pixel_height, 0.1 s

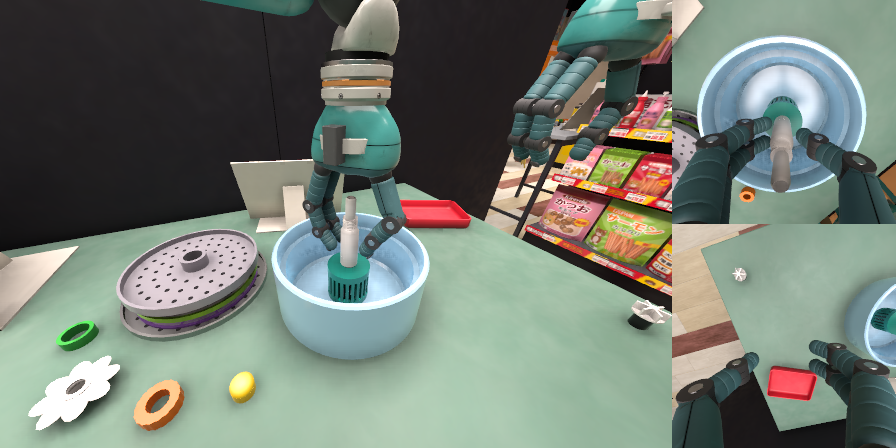R 267 56 278, 0 100 0, -98 0 -19, 55, tips 0 -36 146, 12 35 147, -12 35 147. L 18 154 227, 1 100 0, 83 0 -56, 26, tips 0 22 145, 12 -21 147, -12 -21 147. Base. Head -11 30. Camera 251, 0 50 87, 100 0 0

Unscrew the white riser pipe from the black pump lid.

R557147195500500500501t500500500i500500500m500500500 L349239097500555500501t500500500i500500500m500500500 B500500500 E501500
